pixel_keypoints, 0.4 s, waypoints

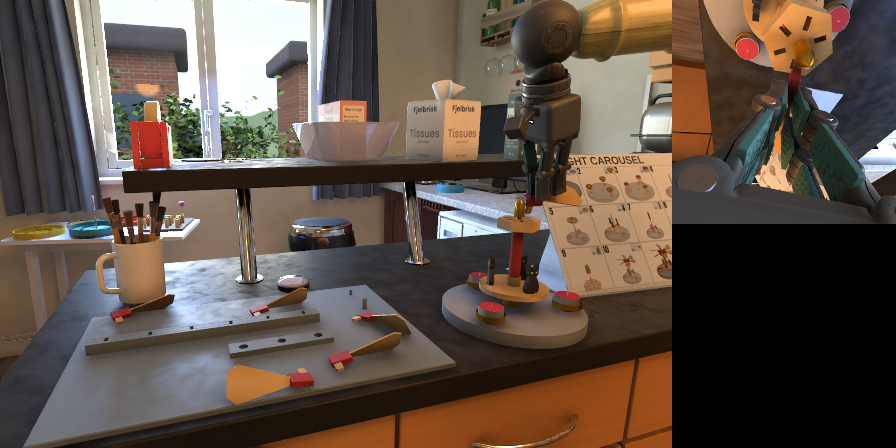R 341 -62 687, 24 85 47, -29 -40 87, 7. Base. Camera 311, 0 -98 -21

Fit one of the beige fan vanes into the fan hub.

R707335503712445507703439498 B500500500
